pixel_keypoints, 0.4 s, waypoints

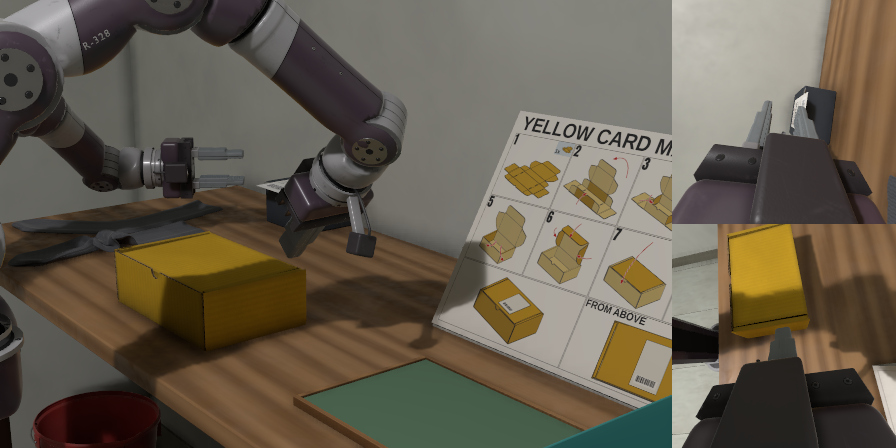R -52 23 1254, -41 55 72, 79 -17 58, 0. L -167 -95 1739, 100 -1 2, 1 97 26, 34. Base. Camera 475, -1 -97 -26

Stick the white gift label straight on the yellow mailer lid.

R497441500448530499464525501 L349448512420469511419427512 B500500500
